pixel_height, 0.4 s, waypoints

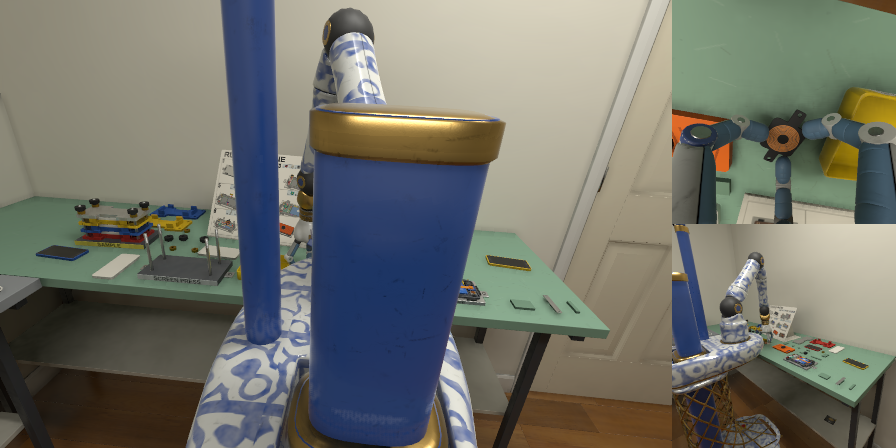R -51 481 803, -1 100 0, -91 -1 41, 41, tips 0 -26 132, 27 14 132, -26 14 132. Base. Camera 504, 2 40 92, 100 -5 0

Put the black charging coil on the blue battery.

R336257060500562499485t500502499i496498498m505498498 B500500500
